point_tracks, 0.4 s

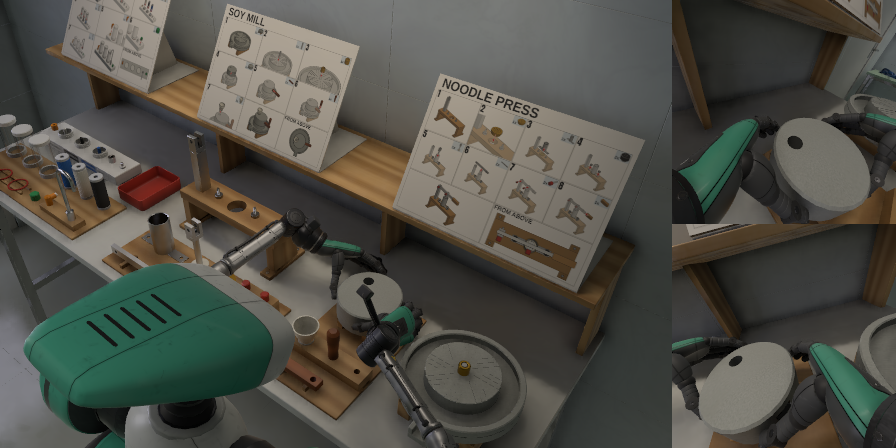R 102 208 1437, -33 10 94, 90 -27 35, 96, tips 15 -18 119, 21 112 119, 4 115 119, -12 119 114, -28 116 94. L 56 149 1511, 33 94 -9, -89 28 -35, 96, tips 14 18 119, 21 -112 119, 4 -116 118, -13 -118 115, -29 -114 95. Base. Camera 1120, 0 -78 -63
0: (404.1, 318.2, 1.324)
1: (357.7, 324.7, 1.417)
2: (403.1, 307.9, 1.457)
3: (0.015, -0.018, 0.119)
4: (0.021, 0.112, 0.119)
5: (0.004, 0.115, 0.119)
6: (-0.012, 0.119, 0.114)
7: (-0.028, 0.116, 0.094)
10: (342.2, 238.2, 1.522)
11: (336.8, 294.3, 1.490)
12: (380.5, 278.9, 1.531)
13: (0.014, 0.018, 0.119)
14: (0.021, -0.112, 0.119)
15: (0.004, -0.116, 0.118)
16: (-0.013, -0.118, 0.115)
17: (-0.029, -0.114, 0.095)
base: (0.000, 0.000, 0.000)

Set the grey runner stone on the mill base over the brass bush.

0: (399.8, 312.8, 1.338)
1: (354.2, 319.6, 1.430)
2: (399.1, 303.1, 1.470)
3: (0.016, -0.025, 0.116)
4: (0.022, 0.117, 0.117)
5: (0.004, 0.118, 0.119)
6: (-0.012, 0.118, 0.114)
7: (-0.028, 0.115, 0.094)
10: (345.8, 243.2, 1.511)
11: (340.5, 299.8, 1.479)
12: (384.3, 284.2, 1.520)
13: (0.016, 0.026, 0.115)
14: (0.021, -0.118, 0.116)
15: (0.004, -0.118, 0.118)
16: (-0.013, -0.119, 0.114)
17: (-0.029, -0.115, 0.094)
base: (0.000, 0.000, -0.001)
